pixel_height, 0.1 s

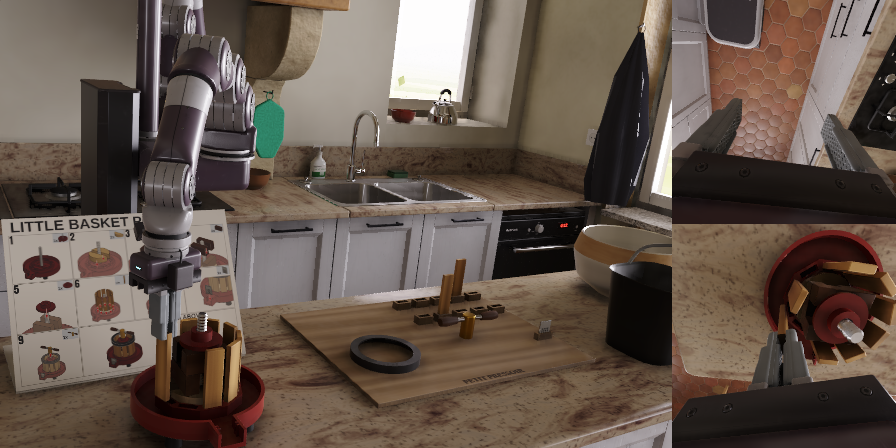R -219 444 963, 0 100 0, 66 0 75, 8. L -410 268 2071, 0 100 0, -50 0 86, 94. Base. Camera 623, 2 26 97, 100 -10 0

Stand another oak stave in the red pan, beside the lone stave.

R166328178500500500492 L191119355 B500500500
